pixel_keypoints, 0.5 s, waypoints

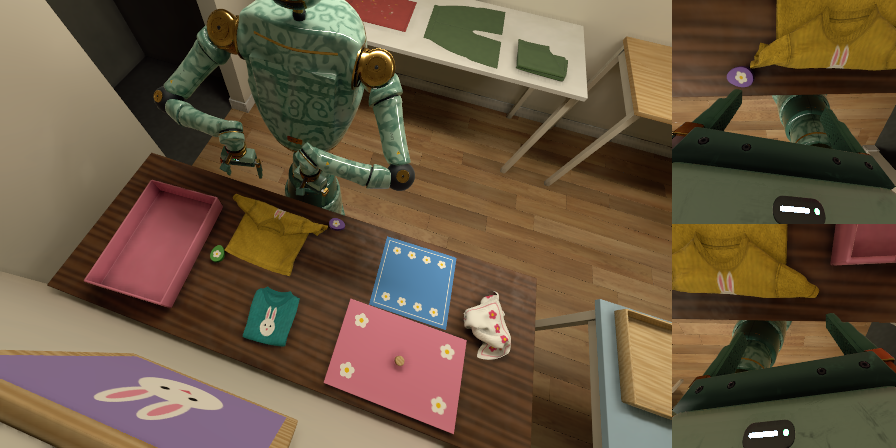R -352 -195 1107, -7 47 88, -99 -10 -2, 110. L -95 -112 1081, -6 46 89, -84 -51 21, 110. Base. Camera 1124, 5 -42 -90

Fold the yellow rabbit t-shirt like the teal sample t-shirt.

R406412569428443563397438563 L474444571462458564488482565 B500500500
